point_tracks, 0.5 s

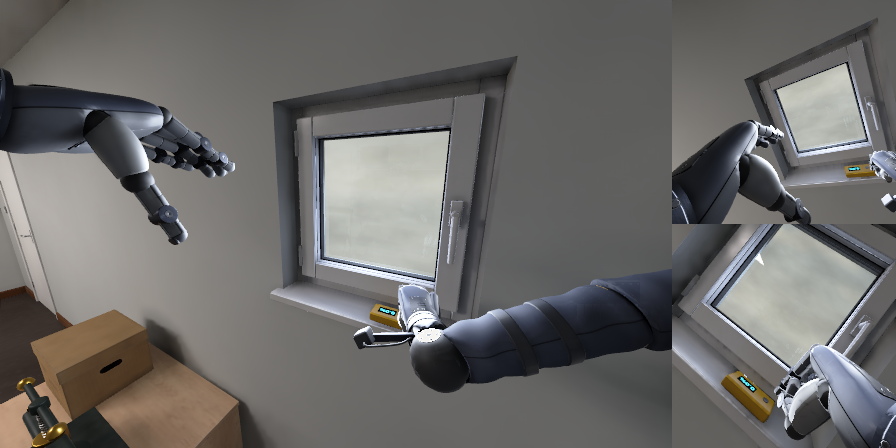R 157 205 523, 11 57 82, 12 -82 55, 0, tips 21 44 81, 17 47 124, 6 43 75, -10 40 66, -22 39 60. L -152 -35 257, 42 64 65, -5 73 -68, 96, tips 15 12 123, 21 -106 124, 4 -106 125, -13 -107 122, -28 -104 102. Camera 415, 0 -98 -22
0: (411.1, 295.8, 0.425)
1: (402.6, 315.9, 0.517)
2: (402.2, 306.9, 0.528)
3: (0.021, 0.044, 0.081)
4: (0.017, 0.047, 0.124)
5: (0.006, 0.043, 0.075)
6: (-0.010, 0.040, 0.066)
7: (-0.022, 0.039, 0.060)
10: (80.7, 82.5, 0.179)
11: (173.8, 230.1, 0.217)
12: (221.6, 164.2, 0.297)
13: (0.015, 0.012, 0.123)
14: (0.021, -0.106, 0.124)
15: (0.004, -0.106, 0.125)
16: (-0.013, -0.107, 0.122)
17: (-0.028, -0.104, 0.102)

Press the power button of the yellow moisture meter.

0: (411.1, 295.8, 0.425)
1: (403.7, 338.9, 0.491)
2: (401.3, 287.0, 0.555)
3: (0.016, -0.010, 0.124)
4: (0.020, 0.102, 0.125)
5: (0.004, 0.100, 0.126)
6: (-0.012, 0.100, 0.123)
7: (-0.028, 0.099, 0.105)
10: (80.0, 82.2, 0.179)
11: (173.5, 230.2, 0.217)
12: (221.4, 164.1, 0.296)
